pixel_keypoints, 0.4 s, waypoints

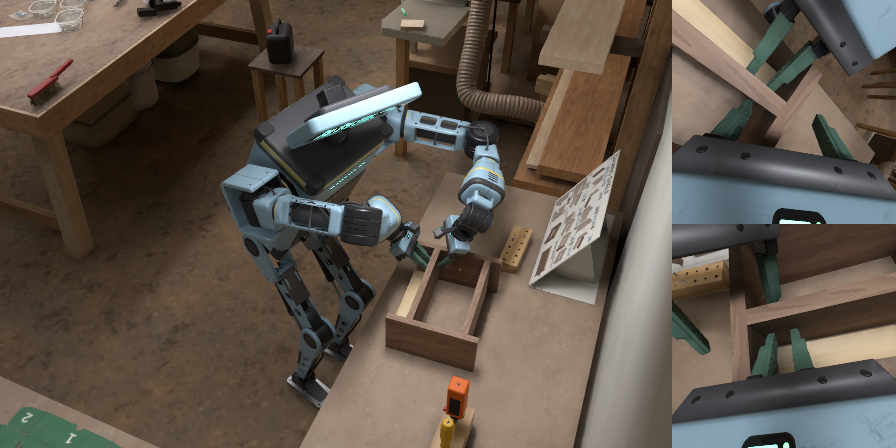R 270 116 1980, 69 67 28, -37 65 -66, 20. L 314 78 1989, -35 46 82, -6 -88 47, 84. Base. Camera 2312, -5 -73 -68

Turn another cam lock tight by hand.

R560516501588549500585563500 L625512499602511500606562499 B500500500
